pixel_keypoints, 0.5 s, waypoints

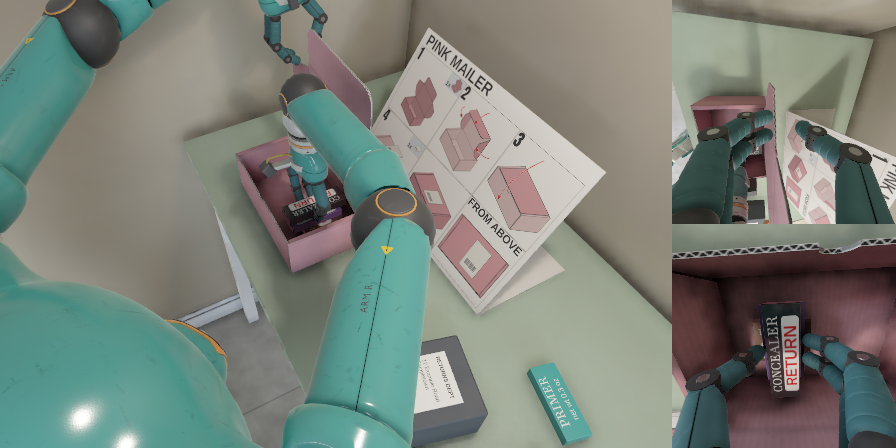R -45 -38 950, 1 64 77, -45 -68 57, 41, tips 0 -30 145, 12 28 147, -12 28 147. L -61 -315 930, 21 54 81, 86 -50 10, 24, tips 0 21 146, 12 -20 146, -12 -20 146. Base. Camera 763, -1 -64 -77

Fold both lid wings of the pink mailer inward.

R470381480482473480467438484t500499500i500502500m500502500 L446149500477228500454247500t500500500i500500500m500500500 B500500500
